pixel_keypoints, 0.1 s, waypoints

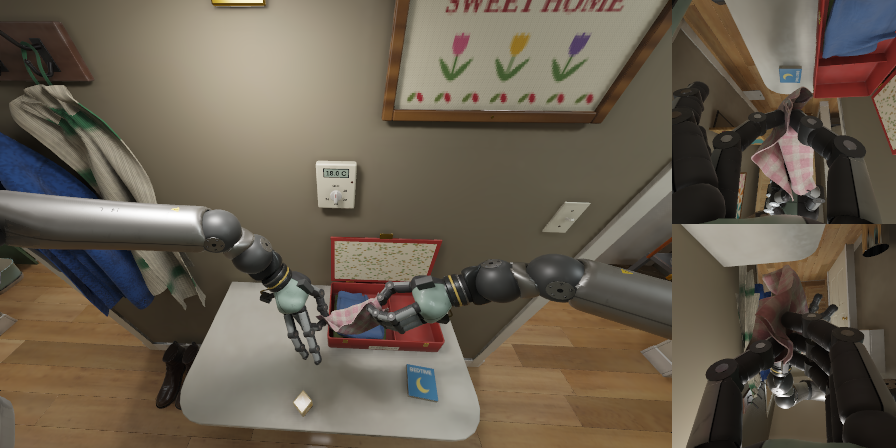R 90 184 488, -87 35 35, -5 64 -77, 0, tips 0 -7 142, 23 7 145, 0 11 146, -23 9 145. L -33 226 533, 56 72 41, 26 -62 74, 1, tips 0 13 144, 23 -78 145, 0 -6 144, -23 -89 140. Base. Camera 825, 0 -77 -64

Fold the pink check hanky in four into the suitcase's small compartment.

R594601489541620498540629508t500502499i500501500m500497499r500500500 L455607504490641508488649518t500490496i500500500m500513494r500500500 B500500500
